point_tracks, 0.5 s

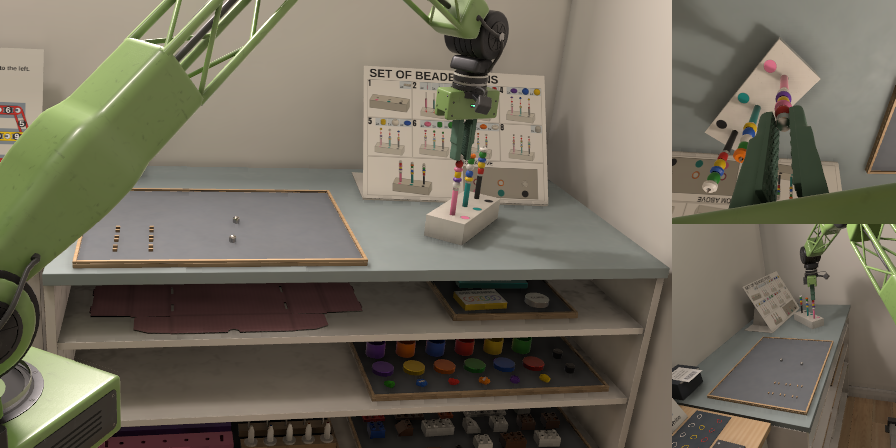R 236 -120 1578, -7 93 35, -90 9 -44, 12. Base. Camera 579, 8 -93 -35
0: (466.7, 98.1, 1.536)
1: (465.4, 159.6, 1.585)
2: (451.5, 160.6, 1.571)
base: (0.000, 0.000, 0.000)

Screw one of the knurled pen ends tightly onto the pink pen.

0: (467.3, 98.7, 1.536)
1: (466.7, 161.9, 1.574)
2: (451.3, 159.3, 1.583)
